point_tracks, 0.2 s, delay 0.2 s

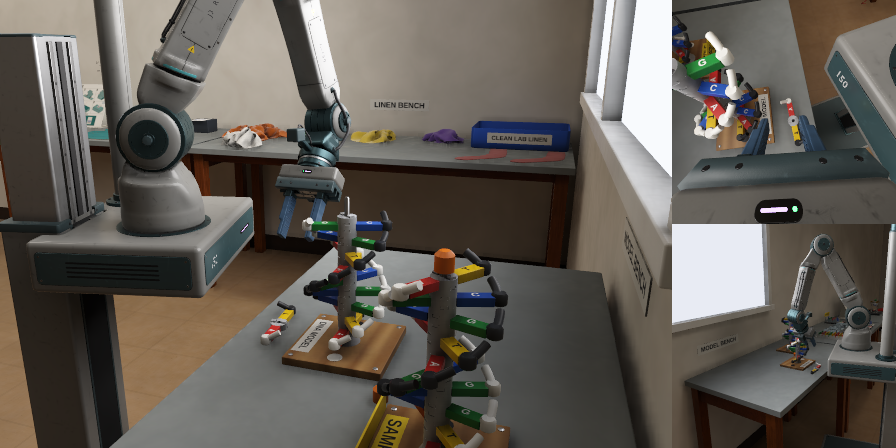R -69 14 1043, -24 91 -34, -92 -10 38, 43. Base. Camera 1253, -1 -96 -28
0: (312.7, 170.2, 1.084)
1: (311.8, 232.7, 1.031)
2: (279.6, 229.0, 1.055)
base: (0.000, 0.000, 0.000)

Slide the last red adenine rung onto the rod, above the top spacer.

0: (298.0, 221.4, 1.086)
1: (295.5, 286.0, 1.031)
2: (263.7, 280.9, 1.055)
